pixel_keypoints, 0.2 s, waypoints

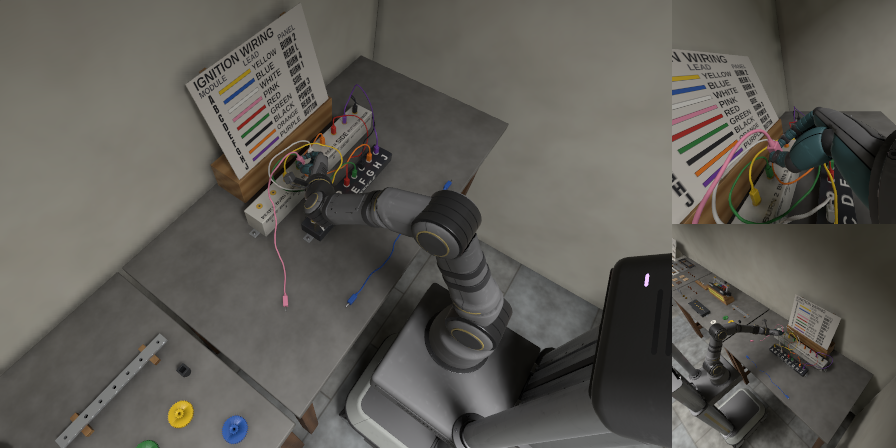R -87 -161 1038, -61 -22 76, 60 -75 26, 1, tips 13 31 104, 14 50 105, 5 38 53. Base. Camera 1873, 1 -52 -85

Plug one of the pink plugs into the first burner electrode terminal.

R465441505439422501443419500t504523489i503478489m500499500 B500500500
